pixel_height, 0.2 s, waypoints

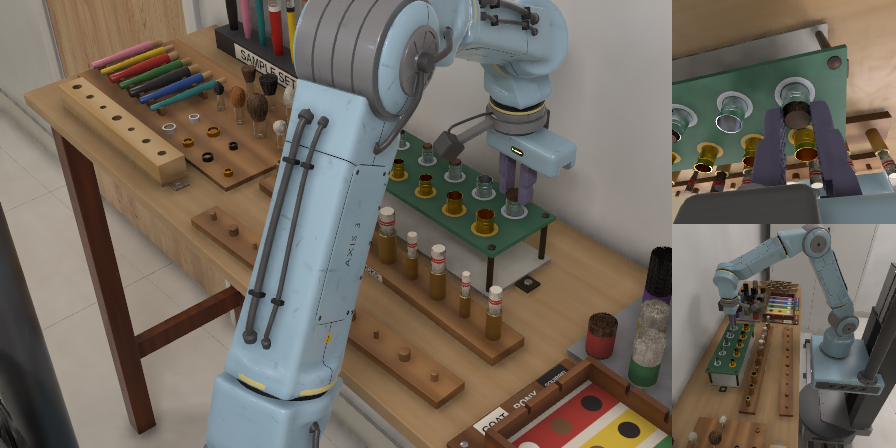R 181 659 946, 0 100 0, 62 0 -78, 18. Base. Camera 765, -3 60 80, 100 5 0

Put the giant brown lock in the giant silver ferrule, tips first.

R510184107500500500515 B500500500
